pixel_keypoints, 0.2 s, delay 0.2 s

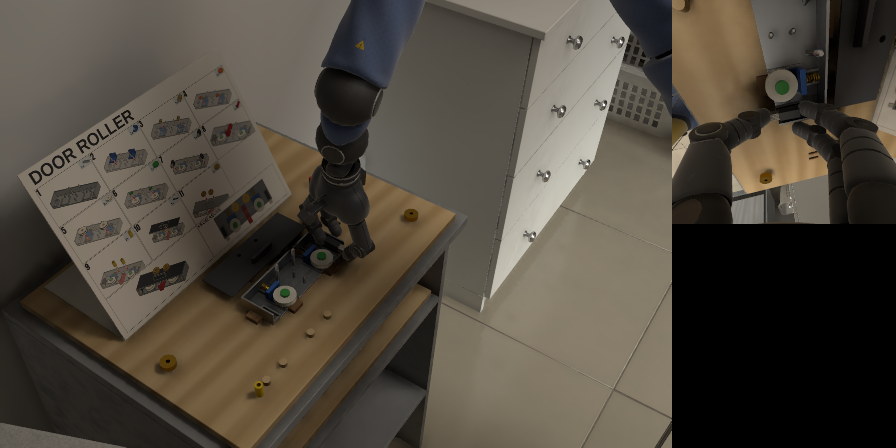R 4 29 1384, -2 58 81, -66 -62 42, 31, tips 0 -29 176, 15 28 178, -15 22 177. Base. Camera 1023, 0 -72 -69

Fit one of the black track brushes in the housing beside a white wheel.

R503460500512539499490509501t500497500i500504500m500503500 B500500500
